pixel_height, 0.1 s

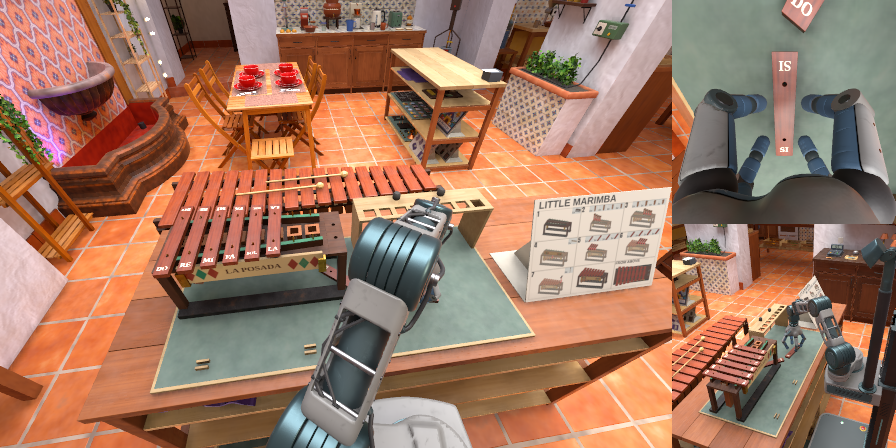R 207 667 449, 0 100 0, 72 0 69, 68, tips 0 -44 157, 44 0 157, 0 43 157, -43 0 158. Base. Head -8 43. Camera 723, 0 68 73, 100 0 0

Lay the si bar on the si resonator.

R408289049500500500499t500500500i500500500m500500500r500500500 B500500500
